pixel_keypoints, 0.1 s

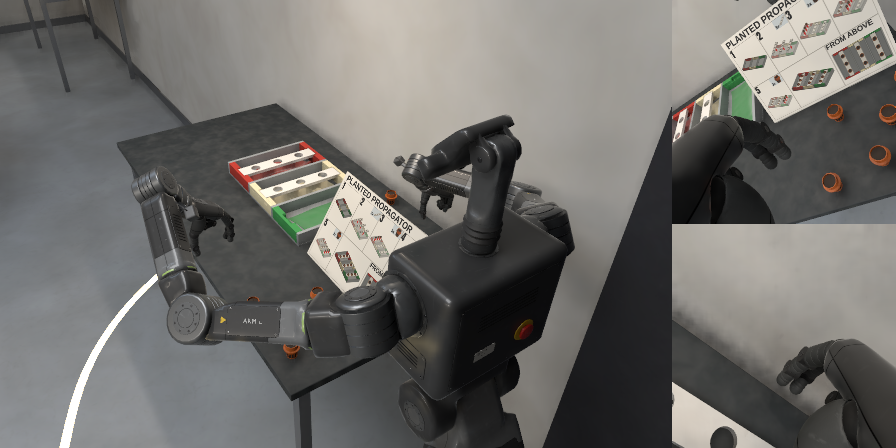R 308 -40 1787, 0 81 59, 83 -33 45, 68, tips 15 6 124, 23 88 126, 6 88 125, -10 40 66, -21 39 60. L -291 46 1338, 0 81 58, -71 41 -57, 72, tips 15 -3 124, 24 -90 126, 6 -90 125, -10 -40 66, -21 -39 60. Base. Camera 1157, 1 -81 -59

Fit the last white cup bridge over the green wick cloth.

R599437505584492505605479505t500500500i500500500m500500501r500500500l499500500 L370464500361539502392516498t500500500i500499500m500499500r500500500l500500500 B500500500
